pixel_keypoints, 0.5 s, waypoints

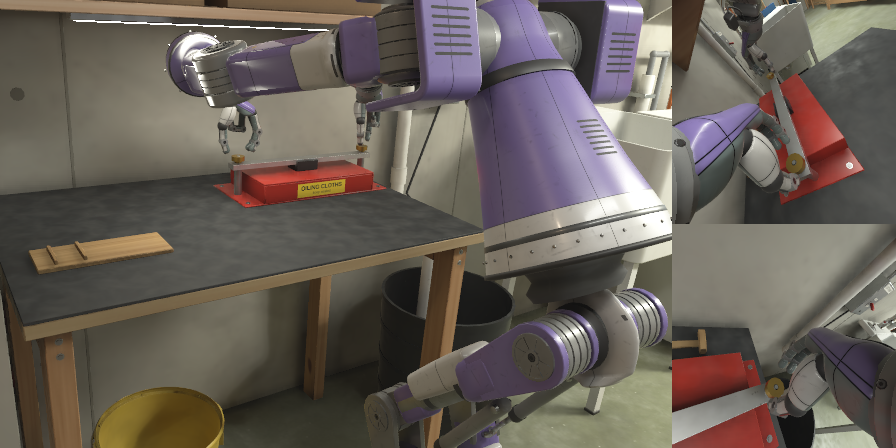R 67 -220 1573, -6 94 33, 20 -31 93, 46, tips 15 16 124, 24 77 125, 7 77 125, -10 40 66. L -218 -174 1389, -6 94 34, -78 16 -61, 46, tips 15 -16 124, 24 -77 125, 6 -77 126, -10 -40 66. Base. Camera 433, 7 -94 -34

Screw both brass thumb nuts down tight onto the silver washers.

R529300501527375503523368499t500502500i500499500m499499500r500500500 L403305500394389497410382503t500498500i500501501m500501499r500500501 B500500500
